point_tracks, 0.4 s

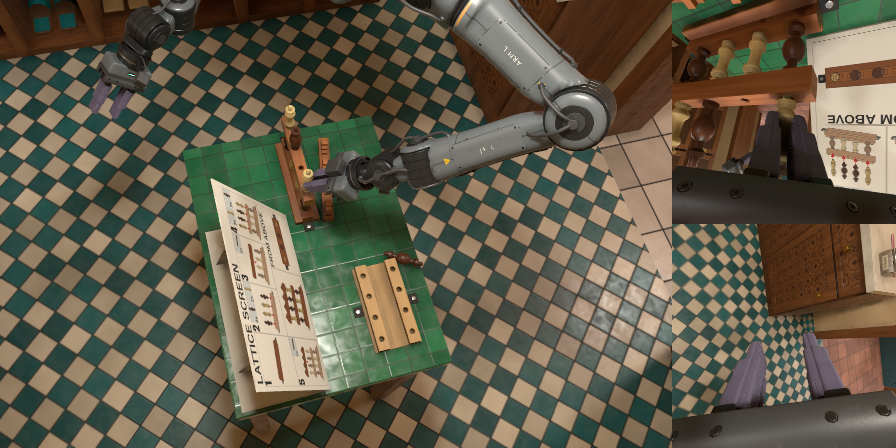R -507 -254 1343, -58 73 37, -61 -8 -79, 38. L -50 -90 1319, -74 8 67, -26 88 -39, 13. Base. Camera 2156, 8 -38 -92
0: (128.8, 62.4, 1.299)
1: (116.0, 110.5, 1.366)
2: (92.0, 104.5, 1.320)
10: (353.9, 174.0, 1.239)
11: (309.5, 188.1, 1.313)
12: (313.7, 174.9, 1.326)
base: (0.000, 0.000, 0.000)

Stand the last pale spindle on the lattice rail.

0: (128.6, 62.4, 1.299)
1: (115.9, 110.5, 1.366)
2: (91.8, 104.4, 1.320)
10: (353.7, 175.2, 1.244)
11: (308.1, 193.2, 1.314)
12: (314.9, 172.1, 1.335)
